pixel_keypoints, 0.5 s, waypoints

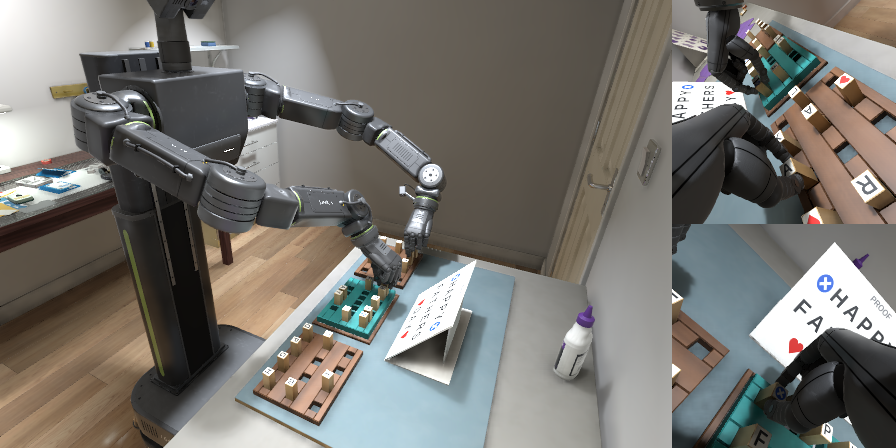R 116 139 904, -1 89 45, 89 21 -40, 6, tips 13 26 104, 13 51 105, 6 38 53, -9 35 47, -18 35 43. L 199 74 1034, -1 89 45, 46 -39 80, 4, tips 13 -27 104, 13 -50 105, 6 -37 55, -8 -34 49, -18 -33 45. Base. Camera 588, 1 -89 -45

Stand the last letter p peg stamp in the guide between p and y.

R551510485539575490556582483t500490500i500511500m500499504r500499503l500499503 L576454452572517452572521457t501490496i502510497m500500498r500499498l500500499 B500500500
